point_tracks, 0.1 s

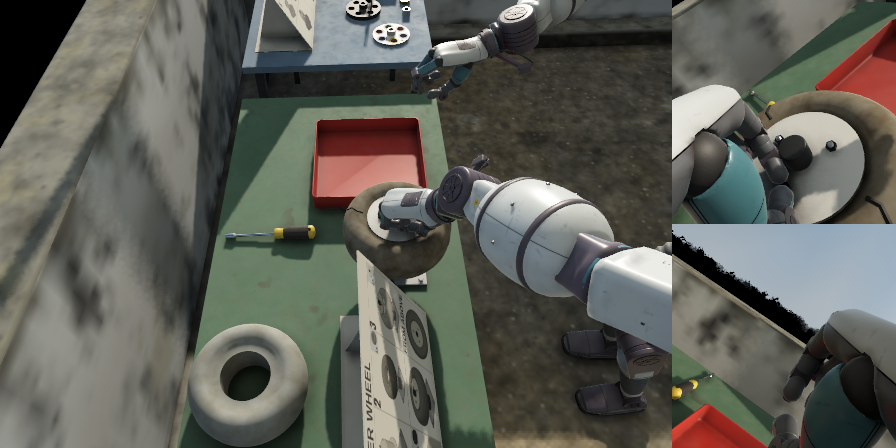R 207 -307 1202, -51 61 60, -83 -18 -53, 5, tips 24 40 133, 26 77 135, 9 54 93. L 147 10 1076, 9 49 87, 93 27 -25, 0, tips 24 -44 133, 27 -69 135, 9 -55 88. Base. Camera 1043, -4 -60 -80
0: (455.1, 52.7, 1.130)
1: (425.9, 95.6, 1.209)
2: (418.1, 92.3, 1.196)
3: (0.024, 0.040, 0.133)
4: (0.026, 0.077, 0.135)
5: (0.009, 0.054, 0.093)
10: (405.5, 197.9, 0.971)
11: (408.6, 229.2, 1.073)
12: (399.5, 226.6, 1.078)
13: (0.024, -0.044, 0.133)
14: (0.027, -0.069, 0.135)
15: (0.009, -0.055, 0.088)
base: (0.000, 0.000, 0.000)

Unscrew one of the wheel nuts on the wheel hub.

0: (455.0, 52.8, 1.131)
1: (425.7, 95.7, 1.209)
2: (417.9, 92.4, 1.196)
10: (406.1, 198.4, 0.972)
11: (408.8, 228.9, 1.075)
12: (399.4, 227.3, 1.078)
13: (0.025, -0.050, 0.130)
14: (0.028, -0.063, 0.132)
15: (0.009, -0.055, 0.085)
